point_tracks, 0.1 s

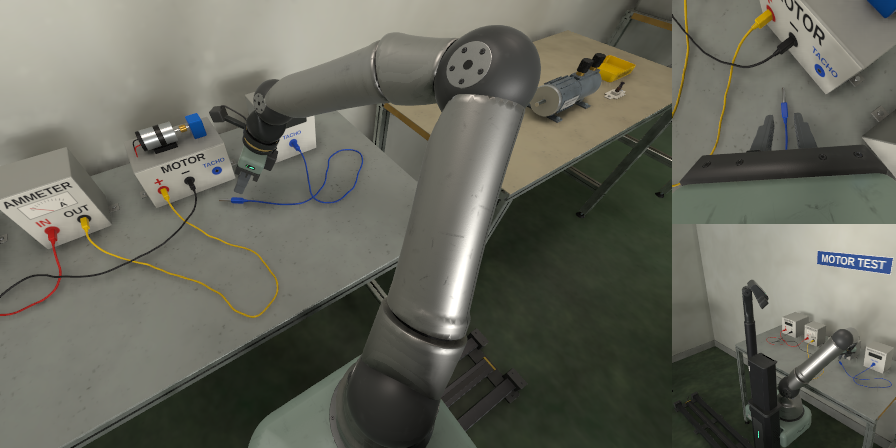R -214 -94 731, -47 55 69, 3 -77 64, 28. Base. Camera 1424, 0 -63 -78
0: (256.9, 143.2, 0.649)
1: (238.3, 188.9, 0.716)
2: (242.9, 174.1, 0.747)
base: (0.000, 0.000, 0.000)

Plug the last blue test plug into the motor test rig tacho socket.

0: (250.1, 146.7, 0.656)
1: (232.1, 191.5, 0.724)
2: (237.0, 176.7, 0.754)
